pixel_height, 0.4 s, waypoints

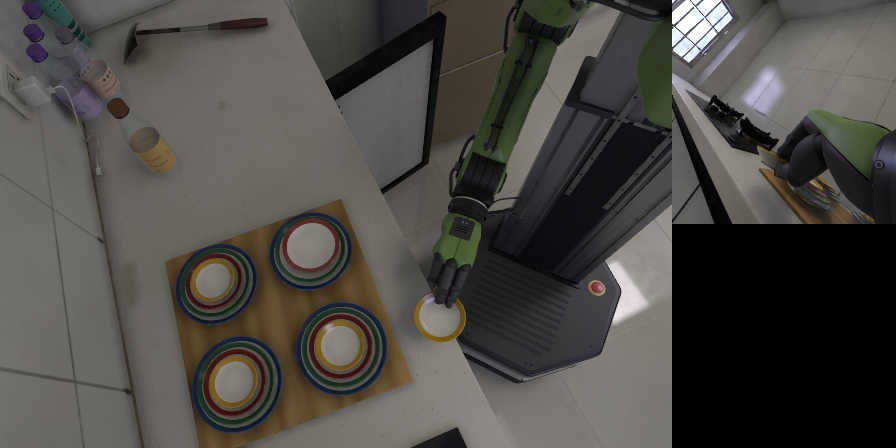R 96 779 213, -30 67 -68, -27 -74 -61, 0, tips 15 36 124, 23 48 125, 6 50 124, -10 43 56. Base. Camera 1254, -10 90 42, 99 11 0

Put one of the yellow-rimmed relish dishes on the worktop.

R443304438500503500500t501522492i496487494m499491495r500500500 B500500500
